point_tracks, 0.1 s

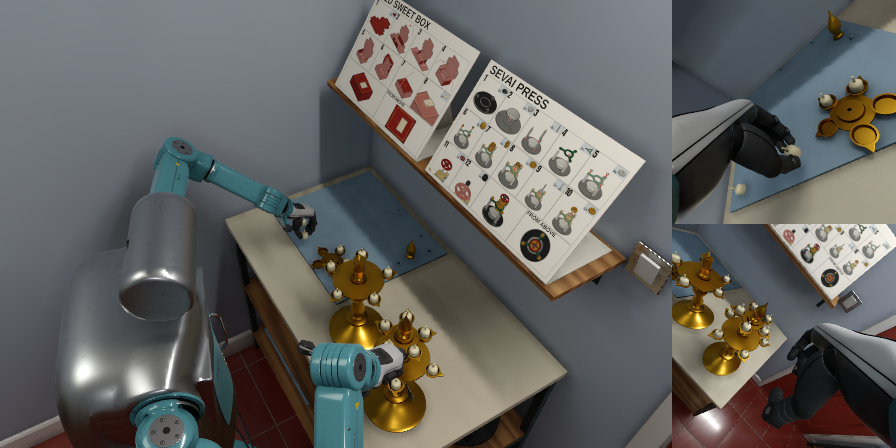R 78 291 1021, 1 71 71, 77 -45 45, 31, tips 16 15 107, 16 78 107, 6 43 74. L -99 27 1776, 1 70 71, -76 47 -45, 14, tips 16 -32 125, 23 -62 125, 7 -60 126. Base. Camera 1347, -1 -71 -71
0: (381.1, 347.1, 0.936)
1: (367.4, 391.9, 1.010)
2: (388.0, 375.7, 1.032)
3: (0.016, 0.015, 0.107)
4: (0.016, 0.078, 0.107)
5: (0.006, 0.043, 0.074)
10: (301.6, 204.1, 1.690)
11: (299.2, 234.3, 1.768)
12: (307.7, 229.1, 1.784)
13: (0.016, -0.032, 0.125)
14: (0.023, -0.062, 0.125)
15: (0.007, -0.060, 0.126)
base: (0.000, 0.000, 0.000)

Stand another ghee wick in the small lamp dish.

0: (381.1, 347.1, 0.936)
1: (367.5, 391.9, 1.010)
2: (387.9, 375.7, 1.032)
10: (309.2, 214.8, 1.659)
11: (307.9, 244.0, 1.740)
12: (313.5, 241.4, 1.748)
13: (0.016, -0.039, 0.123)
14: (0.023, -0.059, 0.125)
15: (0.006, -0.055, 0.124)
